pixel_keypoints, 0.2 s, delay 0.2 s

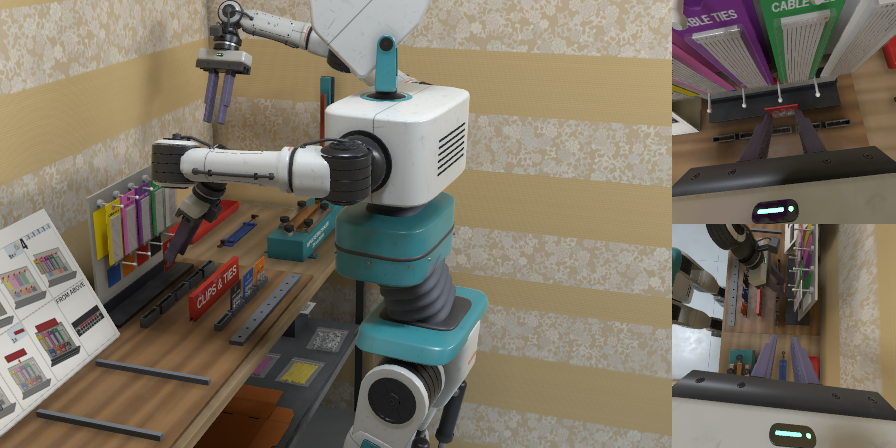R -297 -259 2036, -16 99 -4, -92 -14 36, 26. L -366 65 1902, -47 77 43, 29 -32 90, 41. Base. Camera 1623, 1 -94 -34

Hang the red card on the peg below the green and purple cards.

R387270500 L361481500345535499334548502 B500500500
